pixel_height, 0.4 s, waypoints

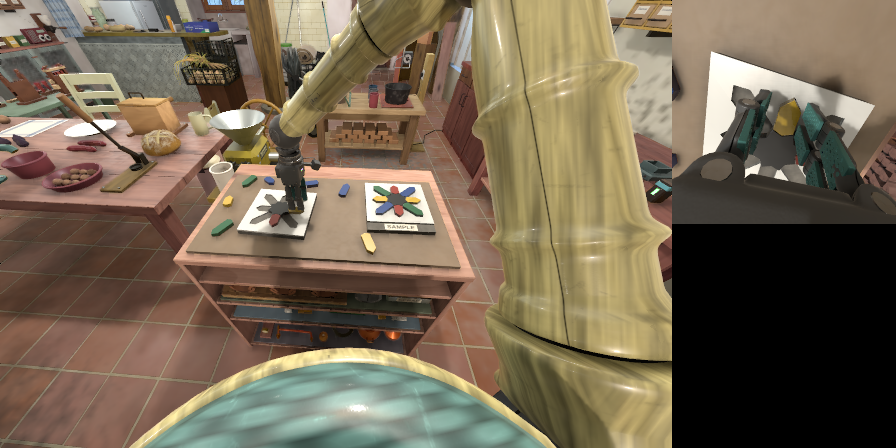R -128 478 588, 2 100 -1, -11 -1 -99, 41. Head -9 45. Camera 553, 0 71 71, 100 0 0

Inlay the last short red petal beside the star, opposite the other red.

R292170094502467454505
